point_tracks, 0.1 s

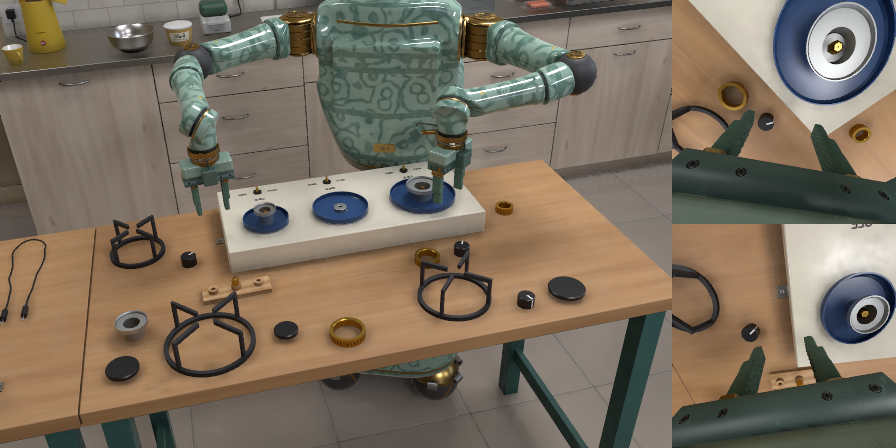R -281 -40 1607, 5 84 54, 94 -22 26, 52. L 260 -77 1631, 3 84 54, 66 -43 62, 74. Base. Camera 947, -4 -85 -53
0: (204.1, 158.7, 1.542)
1: (196.2, 208.8, 1.598)
2: (227.3, 202.1, 1.616)
10: (450.0, 143.2, 1.566)
11: (458.3, 181.9, 1.660)
12: (435.6, 198.1, 1.602)
base: (0.000, 0.000, 0.000)

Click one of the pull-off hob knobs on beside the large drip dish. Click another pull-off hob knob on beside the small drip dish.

0: (184.4, 171.9, 1.537)
1: (176.8, 221.7, 1.593)
2: (208.4, 214.9, 1.612)
10: (460.9, 160.0, 1.544)
11: (466.2, 200.4, 1.631)
12: (449.0, 213.4, 1.586)
